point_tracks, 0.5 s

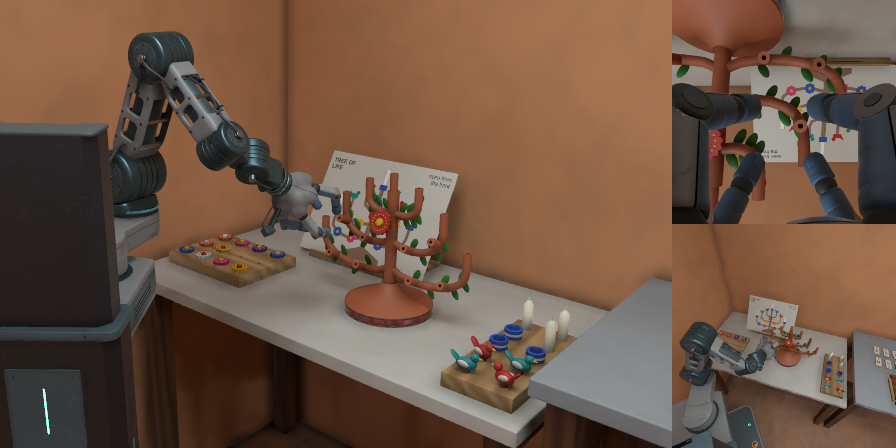R -35 -14 1636, 49 42 76, -25 -77 58, 59, tips 0 -39 157, 39 0 157, 0 39 157, -39 0 157. Base. Camera 712, 2 -95 -30
0: (290.4, 192.7, 1.544)
1: (323.5, 230.4, 1.613)
2: (315.2, 203.5, 1.659)
3: (0.000, -0.039, 0.157)
4: (0.039, 0.000, 0.157)
5: (0.000, 0.039, 0.157)
6: (-0.039, 0.000, 0.157)
base: (0.000, 0.000, 0.000)

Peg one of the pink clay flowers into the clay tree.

0: (257.1, 179.1, 1.637)
1: (278.6, 225.7, 1.688)
2: (275.9, 207.4, 1.740)
3: (0.000, -0.035, 0.157)
4: (0.034, 0.000, 0.157)
5: (0.000, 0.034, 0.157)
6: (-0.034, 0.000, 0.157)
